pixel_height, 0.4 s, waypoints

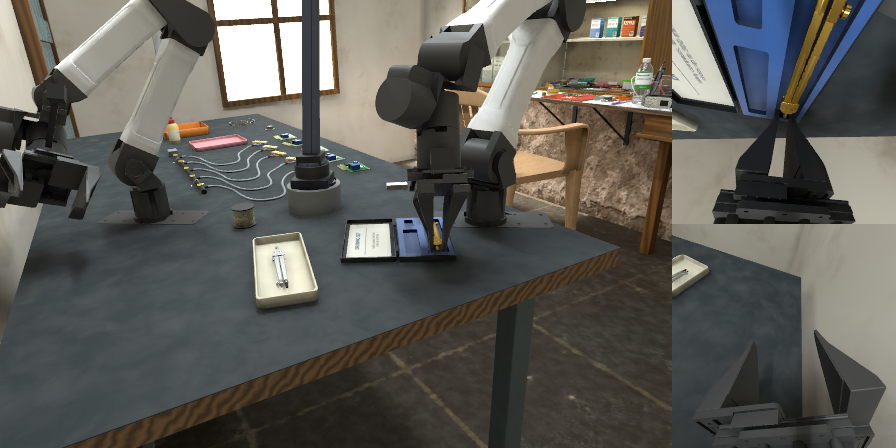R -395 176 612, 33 46 -83, -72 -44 -53, 75. L 123 280 603, -5 88 -47, 100 1 -10, 13. Camera 298, -2 37 93, 100 7 0

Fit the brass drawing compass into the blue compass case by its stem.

L433233033500500500504
